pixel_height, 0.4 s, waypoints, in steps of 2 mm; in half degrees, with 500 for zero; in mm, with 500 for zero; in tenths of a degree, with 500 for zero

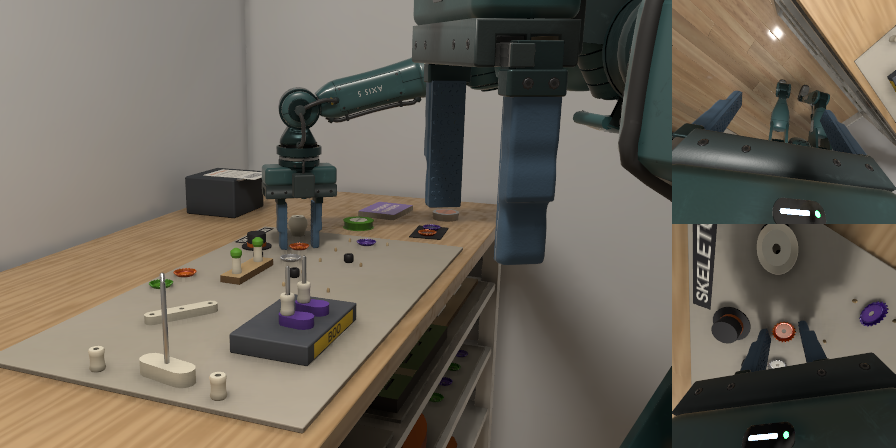R -57 295 1108, -1 100 0, 97 1 24, 40. L 73 80 367, 0 100 0, -14 0 99, 110. Base. Camera 1165, 0 24 97, 100 0 0

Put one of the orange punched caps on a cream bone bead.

R298237437500500500483
